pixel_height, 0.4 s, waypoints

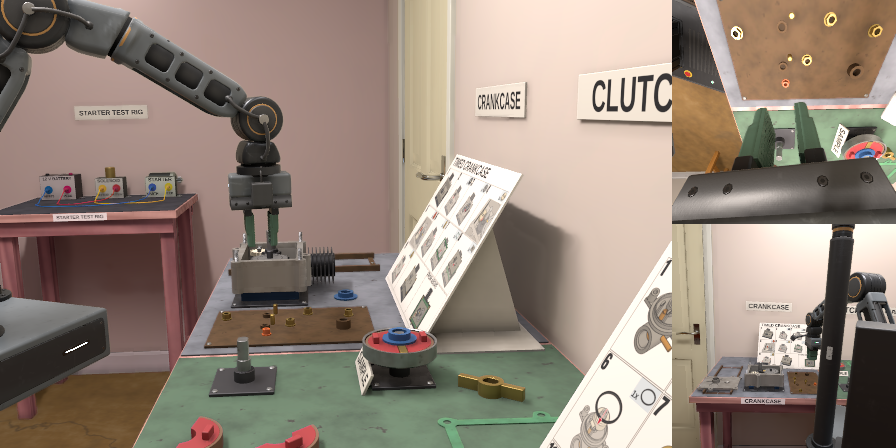R -124 199 1014, 0 100 0, 98 0 21, 24. Base. Camera 354, 0 17 98, 100 2 0

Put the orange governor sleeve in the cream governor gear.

R263280088500505501500
